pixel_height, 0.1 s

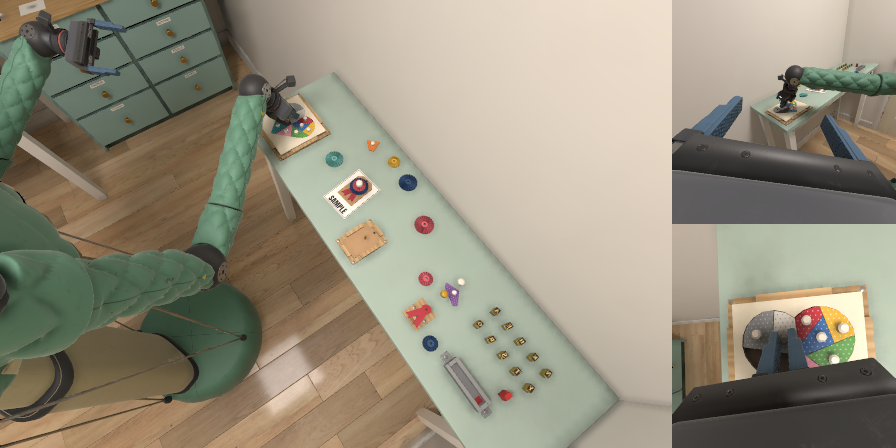R -149 905 772, 40 85 34, 66 0 -75, 12. L -603 669 790, 99 7 -12, -14 37 -92, 110. Base. Camera 936, -1 92 38, 100 1 0

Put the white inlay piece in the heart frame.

R293113031500499500515 L116049267 B500500500
